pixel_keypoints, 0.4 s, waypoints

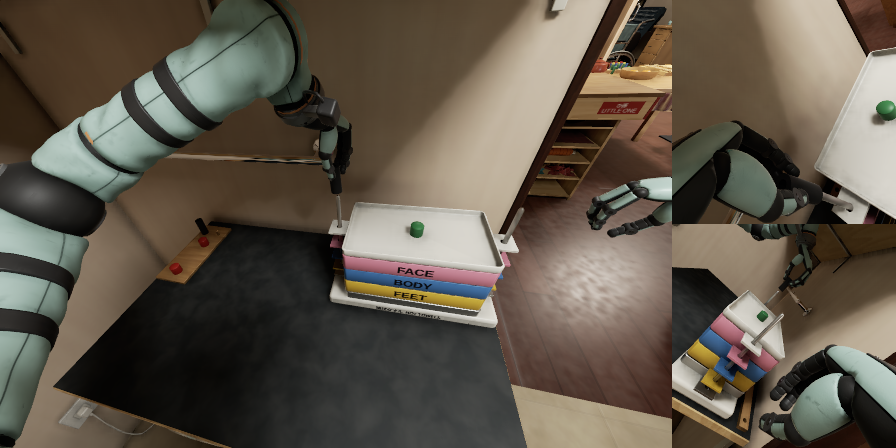R 437 5 396, -26 65 72, -86 -49 13, 14, tips 13 26 105, 18 53 105, 3 53 105. L 0 -90 410, 5 76 65, -55 56 -62, 12, tips 13 -27 104, 18 -50 105, 3 -52 105. Base. Head 14 24. Camera 485, -7 -76 -64

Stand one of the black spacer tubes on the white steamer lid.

R862412500781511499756494501t500500500i500500500m500501499 L501309508498428518504421500t500493498i500504499m501504499 E499501
